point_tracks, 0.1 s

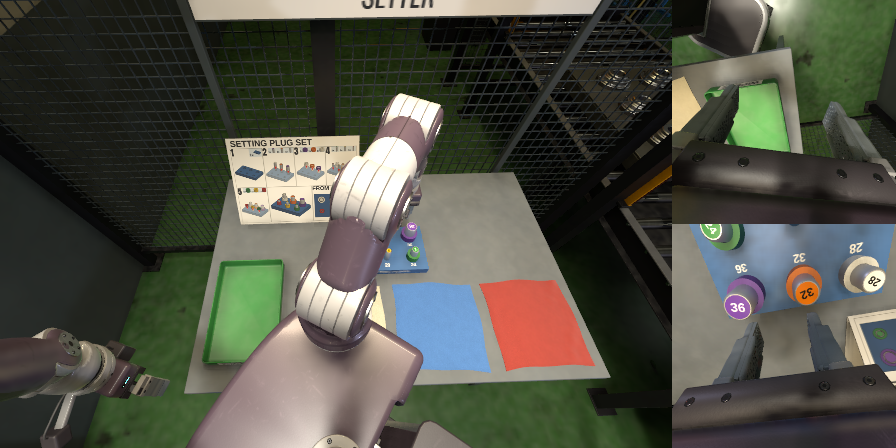R 192 -31 934, 1 54 84, -100 3 -1, 50. L -381 296 571, -1 53 84, -95 -26 15, 94. Base. Head -57 57. Camera 902, 0 -54 -84
0: (403.0, 188.8, 0.833)
1: (407.0, 212.7, 0.935)
2: (385.0, 213.4, 0.934)
10: (94.6, 369.8, 0.470)
11: (111.9, 367.3, 0.580)
12: (162.5, 387.2, 0.562)
base: (0.000, 0.000, 0.000)
head: (-1.001, 1.000)

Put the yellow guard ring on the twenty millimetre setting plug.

0: (393.7, 178.7, 0.855)
1: (398.6, 203.0, 0.956)
2: (377.0, 203.6, 0.956)
10: (94.5, 369.9, 0.470)
11: (111.8, 367.5, 0.580)
12: (162.4, 387.3, 0.562)
